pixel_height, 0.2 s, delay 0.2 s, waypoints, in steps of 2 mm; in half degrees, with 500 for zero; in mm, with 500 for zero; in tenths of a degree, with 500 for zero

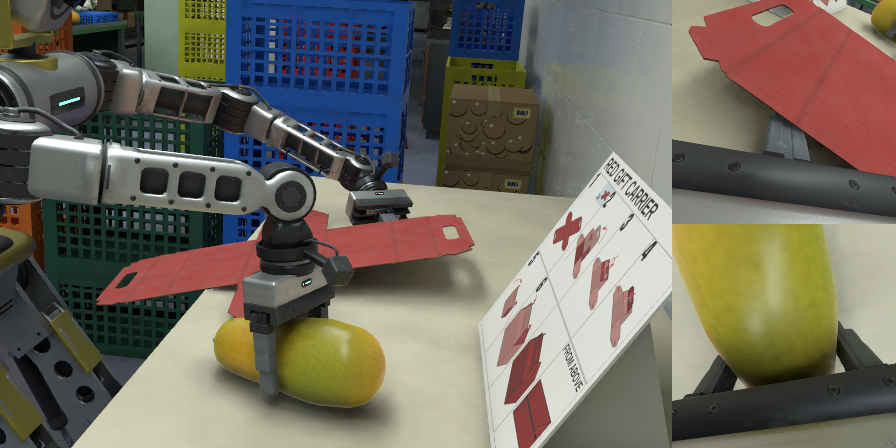R -25 438 896, 10 99 -7, -56 0 -83, 86. L 133 438 1427, 34 35 -87, -93 0 -37, 0. Base. Camera 1266, 1 28 96, 100 -5 0

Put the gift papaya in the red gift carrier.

R294363417500499500494 L398238414500501500500 B500500500
